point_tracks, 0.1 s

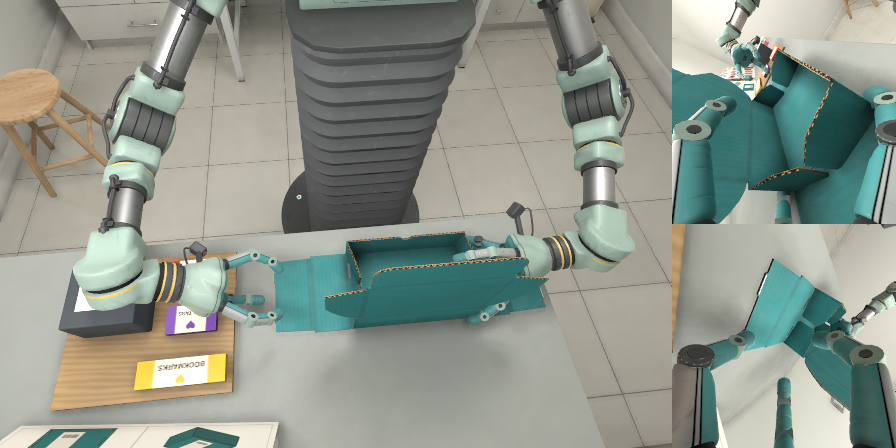R -116 121 640, 81 21 55, 59 -38 -71, 73, tips 0 -45 147, 38 22 147, -38 22 147. L 229 87 678, -96 22 17, 2 -55 83, 142, tips 0 95 138, 58 -34 149, -80 -47 140. Base. Camera 697, 1 -46 -89
0: (198.0, 284.7, 0.573)
1: (256.4, 298.9, 0.673)
2: (281.0, 285.6, 0.607)
3: (0.000, -0.045, 0.147)
4: (0.038, 0.022, 0.147)
5: (-0.038, 0.022, 0.147)
10: (528.1, 257.2, 0.658)
11: (449.2, 243.9, 0.746)
12: (472.1, 302.4, 0.611)
13: (0.000, 0.095, 0.138)
14: (0.058, -0.034, 0.149)
15: (-0.080, -0.047, 0.140)
base: (0.000, 0.000, 0.000)

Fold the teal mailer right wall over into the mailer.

0: (198.1, 288.0, 0.583)
1: (255.2, 302.8, 0.682)
2: (279.9, 288.0, 0.617)
4: (0.039, 0.023, 0.147)
5: (-0.039, 0.023, 0.147)
10: (526.4, 247.3, 0.659)
11: (448.0, 243.2, 0.748)
12: (472.3, 287.4, 0.603)
13: (0.004, 0.082, 0.144)
15: (-0.068, -0.027, 0.147)
